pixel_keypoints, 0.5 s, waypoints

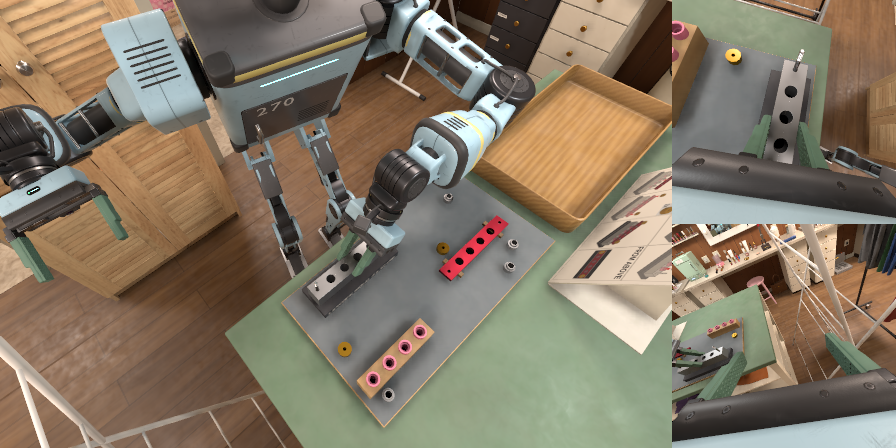R -388 44 526, 52 85 2, -84 52 -18, 110. L 29 77 691, -40 76 52, -66 -63 42, 36. Base. Camera 702, -5 -52 -85

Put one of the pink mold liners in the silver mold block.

R205441500 L541484490502537495526570487 B500500500
